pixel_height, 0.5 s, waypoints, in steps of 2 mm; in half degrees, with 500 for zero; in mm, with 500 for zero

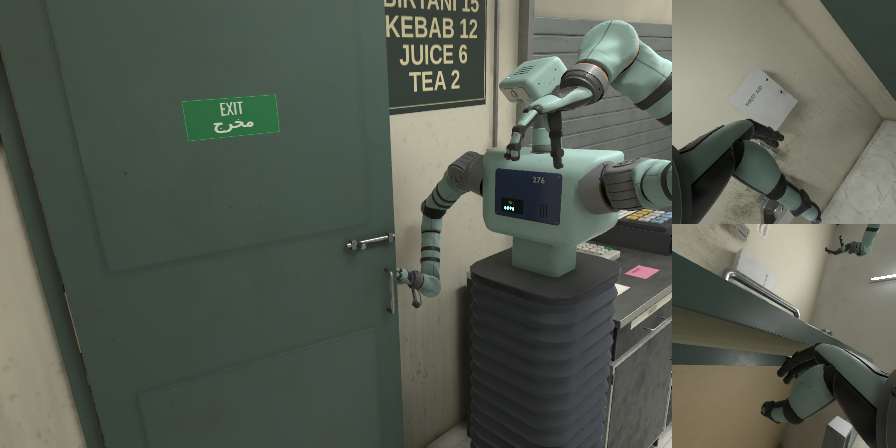R 108 594 1424, -99 -5 10, -3 -74 -67, 36, tips 13 15 105, 18 64 105, 4 63 105. L 294 108 671, -22 96 -15, 88 26 39, 81, tips 13 10 103, 18 -89 104, 3 -89 105. Camera 1621, -2 27 96, 100 8 0

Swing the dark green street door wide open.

R375275517497498505501t500500500 L535157757500500500500
